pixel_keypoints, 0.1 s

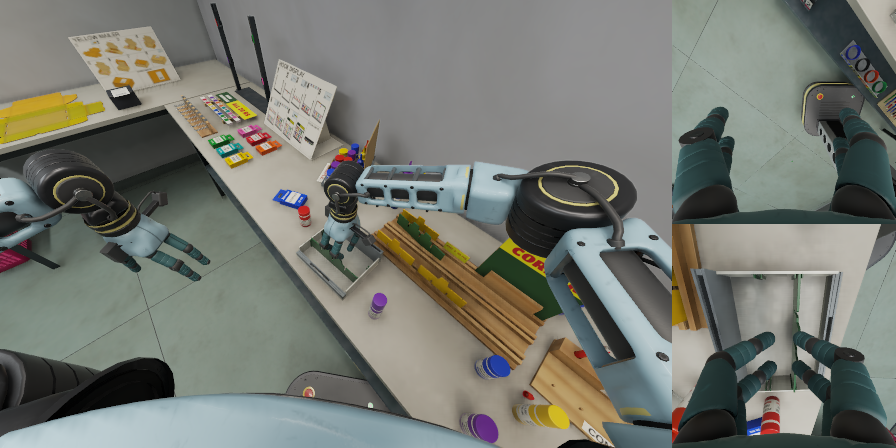R 12 63 601, -3 64 77, -70 54 -47, 18, tips 19 -17 131, 19 17 131, -19 17 131, -19 -16 131. L -345 82 465, 0 62 78, 99 12 -9, 112, tips 19 66 131, 19 -66 131, -19 -66 131, -19 66 131. Base. Camera 596, 0 -62 -78

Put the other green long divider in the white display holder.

R534474504533514505522527502t500500500i500500500m500501500r500499500 L292505500363564500305551500 B500500500
